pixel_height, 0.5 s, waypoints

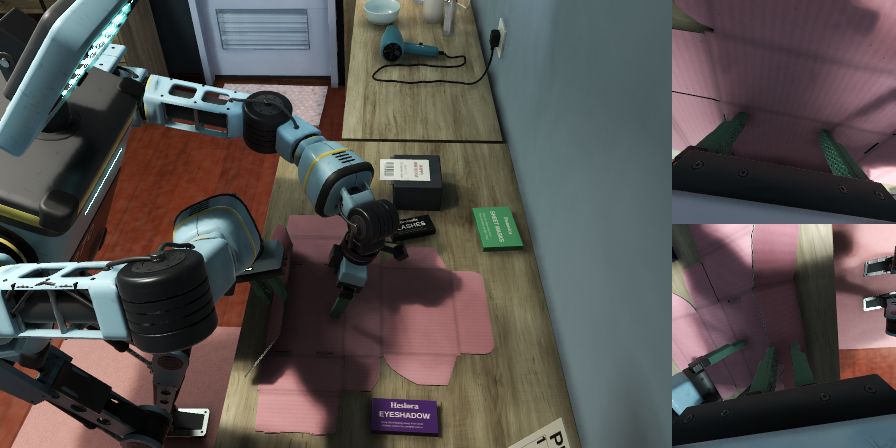R -143 843 669, 29 96 -1, -95 29 6, 20. L -24 897 720, -32 95 3, -8 0 -100, 101. Base. Camera 914, -2 70 71, 100 3 0

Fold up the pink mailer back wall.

R254300104515476513520 L336292009499500501501 B500500500
